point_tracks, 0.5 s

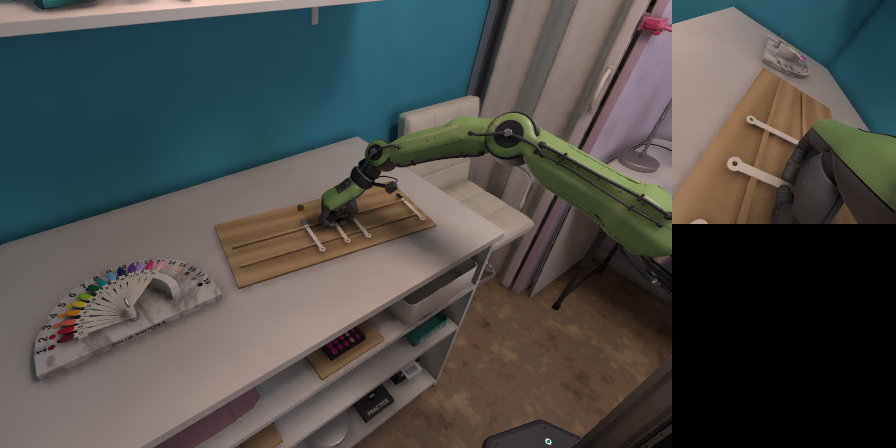R 1 9 1008, -7 77 63, -96 11 -24, 0, tips 17 35 106, 19 56 108, 6 44 71, -10 41 63. Base. Camera 659, 4 -77 -64
0: (338.6, 188.4, 0.932)
1: (338.9, 226.2, 1.010)
2: (331.5, 227.1, 1.006)
3: (0.017, 0.035, 0.106)
4: (0.019, 0.056, 0.108)
5: (0.006, 0.044, 0.071)
6: (-0.010, 0.041, 0.063)
base: (0.000, 0.000, 0.000)

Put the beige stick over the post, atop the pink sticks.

0: (338.6, 183.3, 0.924)
1: (339.1, 222.1, 1.001)
2: (331.7, 223.2, 0.996)
3: (0.017, 0.036, 0.106)
4: (0.019, 0.053, 0.107)
5: (0.006, 0.043, 0.071)
6: (-0.010, 0.041, 0.062)
